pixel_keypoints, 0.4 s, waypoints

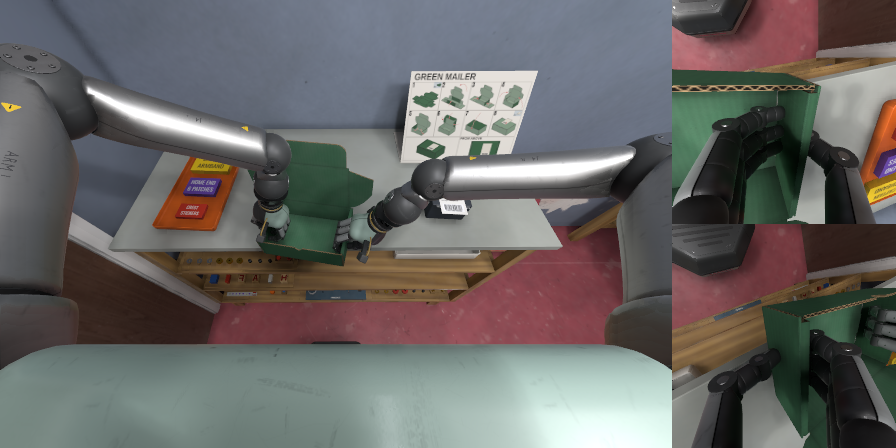R 29 56 666, -46 40 80, -87 -40 -30, 10, tips 0 -12 142, 23 16 146, 0 16 146, -23 16 146. L -197 19 711, -24 48 85, -95 -31 -9, 4, tips 0 15 145, 23 -7 143, 0 -7 143, -23 -6 143. Base. Head 0 57. Camera 1466, 0 -54 -84

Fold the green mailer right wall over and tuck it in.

R518497501511531504505528516t500521489i500487495m500487495r500487494 L435478503432508503437510502t500474486i500510496m500509496r500507498 B500500500
